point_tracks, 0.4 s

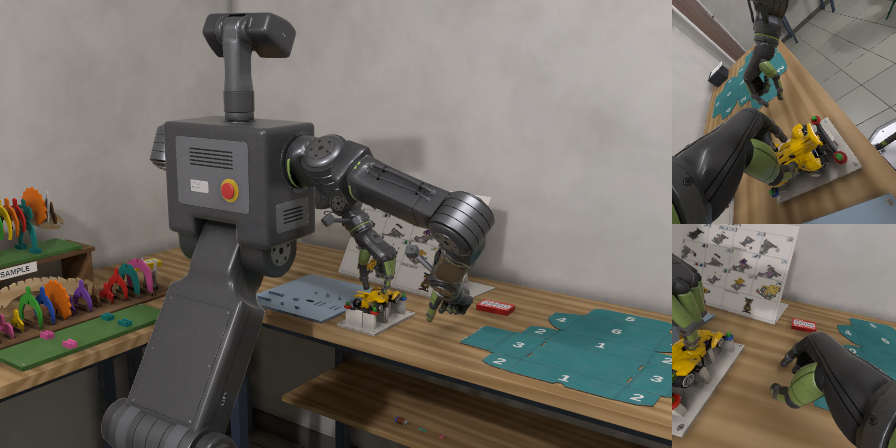R 235 207 1792, -27 73 62, 67 -32 67, 17, tips 15 24 124, 15 70 125, 7 44 74, -10 40 66, -21 39 60. L 97 153 1875, -2 97 22, -81 -15 57, 22, tips 15 -21 124, 15 -71 125, 6 -44 74, -10 -41 66, -22 -40 59. Base. Camera 664, 0 -97 -23
0: (454.9, 276.3, 1.718)
1: (431.1, 315.0, 1.780)
2: (440.4, 308.7, 1.805)
3: (0.015, 0.024, 0.124)
4: (0.015, 0.070, 0.125)
5: (0.007, 0.044, 0.074)
6: (-0.010, 0.040, 0.066)
7: (-0.021, 0.039, 0.060)
10: (376.4, 237.9, 1.848)
11: (367.7, 284.1, 1.887)
12: (382.0, 287.4, 1.863)
13: (0.015, -0.021, 0.124)
14: (0.015, -0.071, 0.125)
15: (0.006, -0.044, 0.074)
16: (-0.010, -0.041, 0.066)
17: (-0.022, -0.040, 0.059)
base: (0.000, 0.000, 0.000)

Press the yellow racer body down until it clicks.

0: (455.0, 276.3, 1.718)
1: (431.2, 315.0, 1.780)
2: (440.5, 308.7, 1.805)
5: (0.006, 0.043, 0.073)
7: (-0.021, 0.039, 0.059)
10: (374.5, 237.7, 1.842)
11: (367.9, 284.2, 1.879)
12: (379.1, 286.8, 1.861)
13: (0.015, -0.027, 0.124)
14: (0.015, -0.063, 0.125)
16: (-0.010, -0.040, 0.065)
17: (-0.021, -0.040, 0.059)
